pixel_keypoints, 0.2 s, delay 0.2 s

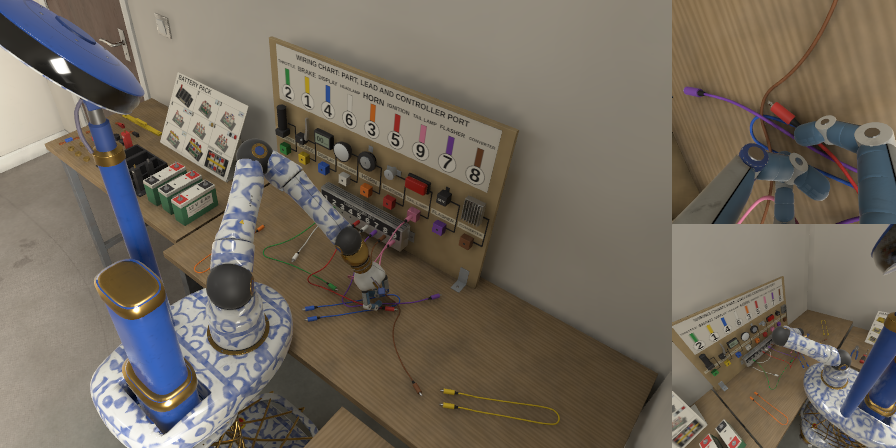R 138 221 1563, 42 70 57, -90 26 35, 28, tips 0 28 102, 16 10 132, -16 10 132. Base. Camera 1236, 1 -75 -66

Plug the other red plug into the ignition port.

R531585506556622505543626504t500500499i501500500m500500500 B500500500
